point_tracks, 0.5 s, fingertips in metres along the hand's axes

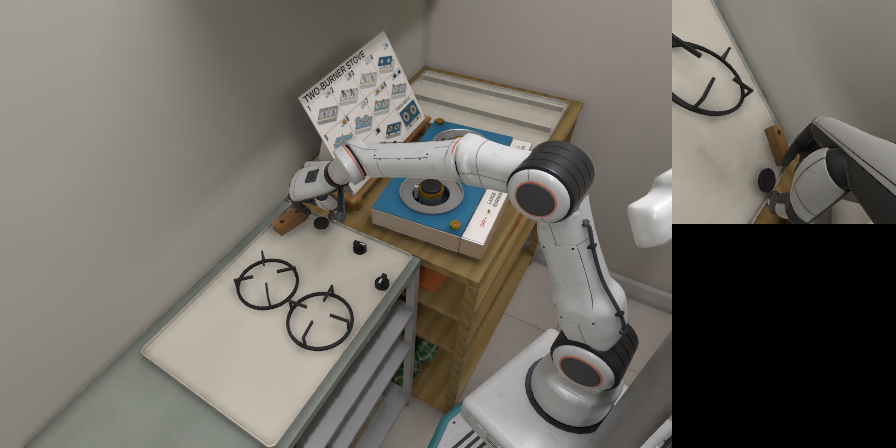R -45 -30 1283, 18 42 89, -95 -17 27, 28, tips 21 32 177, 21 101 178, 9 62 105, -14 57 94, -30 56 85. Base. Camera 942, -8 -70 -71
0: (307.7, 189.9, 1.176)
1: (326.5, 213.1, 1.276)
2: (309.5, 210.3, 1.289)
3 thumb: (0.021, 0.032, 0.177)
4 index: (0.021, 0.101, 0.178)
5 middle: (0.009, 0.062, 0.105)
6 ring: (-0.014, 0.057, 0.094)
7 little: (-0.030, 0.056, 0.085)
base: (0.000, 0.000, 0.000)

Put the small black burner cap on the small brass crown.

0: (309.4, 198.9, 1.197)
1: (327.8, 220.6, 1.298)
2: (310.9, 217.9, 1.310)
5 middle: (0.008, 0.062, 0.105)
